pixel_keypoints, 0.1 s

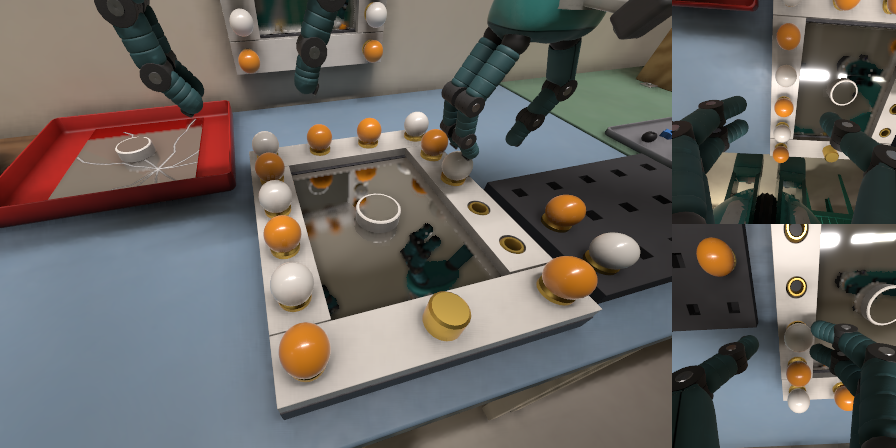R 163 -92 294, -2 70 71, -96 18 -20, 45, tips 0 -31 146, 12 31 147, -12 31 147. L -61 -102 198, 0 70 72, 96 -19 19, 64, tips 0 41 145, 12 -40 146, -12 -40 146. Base. Head -9 46. Camera 242, 0 -70 -72

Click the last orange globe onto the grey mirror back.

R804138390737370426677384421t500500500i500500500m500500500 L345052499473273502346291498t500500500i500499500m500499500 B500500500
